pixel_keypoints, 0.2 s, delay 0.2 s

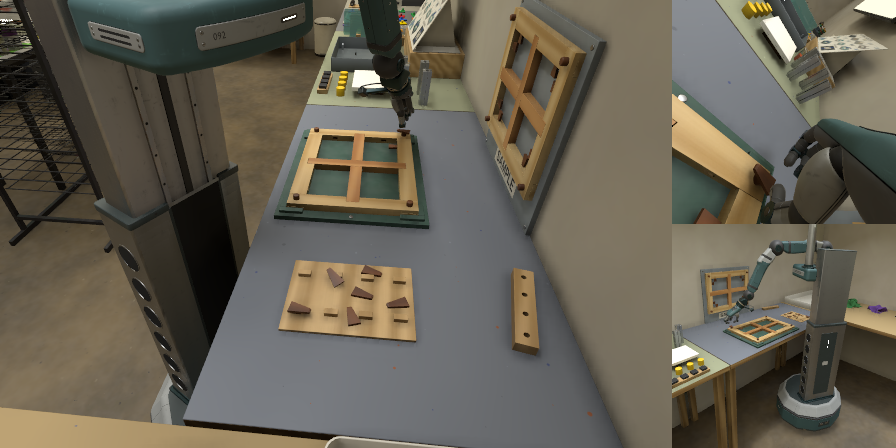R 205 -290 1187, 26 81 52, 33 -58 74, 15, tips 17 25 107, 17 68 108, 7 44 74. Base. Camera 1366, 1 -79 -62

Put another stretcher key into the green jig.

R561290500566359485572342514t501466518i498533518m500500499 B500500500
